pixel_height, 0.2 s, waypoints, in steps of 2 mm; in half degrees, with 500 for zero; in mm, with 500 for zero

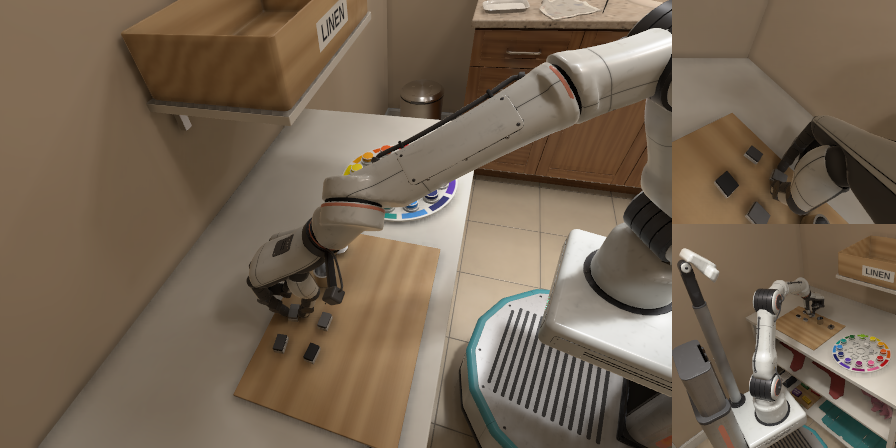R -153 606 364, -1 100 -1, -99 0 16, 6, tips 21 46 176, 23 83 177, 9 62 105, -14 57 93, -30 56 84. Camera 1438, -8 72 69, 99 11 0

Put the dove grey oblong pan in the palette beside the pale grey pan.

R291308416500499500494t501510497i501494498m500500496r500500497l501500496
